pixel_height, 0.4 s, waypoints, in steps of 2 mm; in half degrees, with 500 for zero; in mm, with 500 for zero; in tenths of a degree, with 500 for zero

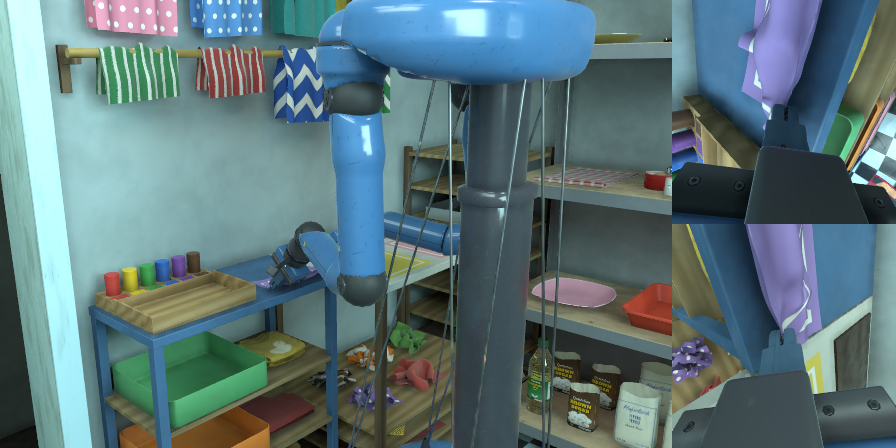R -39 568 1762, -56 72 40, -53 -69 50, 2. L -167 568 1625, -45 72 53, 52 69 -49, 2. Base. Camera 1323, 0 24 97, 100 1 0

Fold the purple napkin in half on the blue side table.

R320254393493500491498 L271270393493500492501 B500500500
